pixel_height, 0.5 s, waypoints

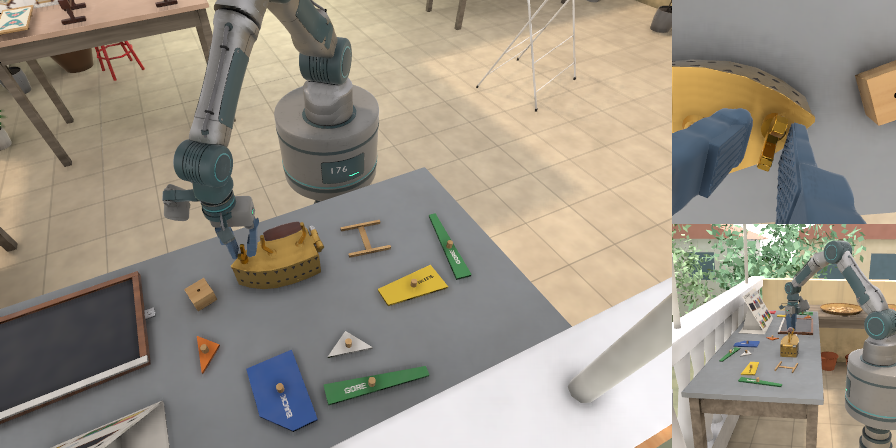R -247 674 526, 0 100 0, -100 0 -2, 23. Base. Camera 793, -3 75 66, 100 4 0

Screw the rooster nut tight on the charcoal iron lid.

R233247142500386499506 B500500500
